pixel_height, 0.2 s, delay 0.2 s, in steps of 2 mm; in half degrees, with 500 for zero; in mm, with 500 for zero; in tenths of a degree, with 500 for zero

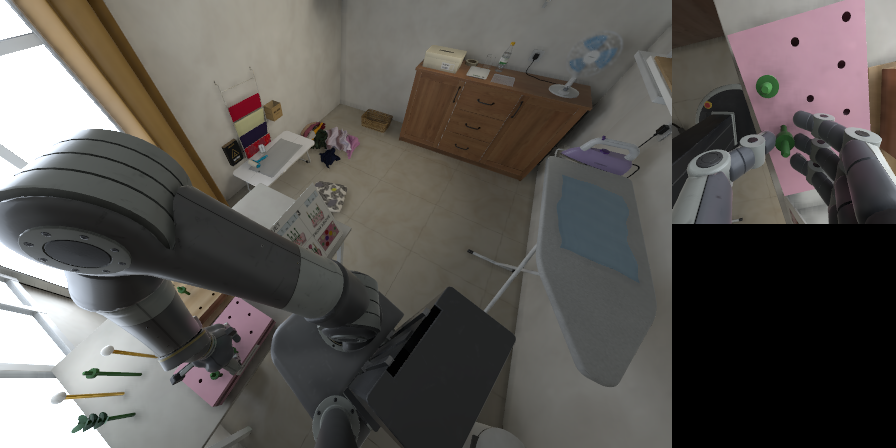R -327 799 71, -2 100 2, -69 -3 73, 20, tips 0 -22 175, 30 19 177, 0 21 178, -30 20 177. Base. Camera 1695, 0 82 57, 100 0 0

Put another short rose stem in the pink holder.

R230350448500500500502t500498500i500502500m500502500r500502500 B500500500
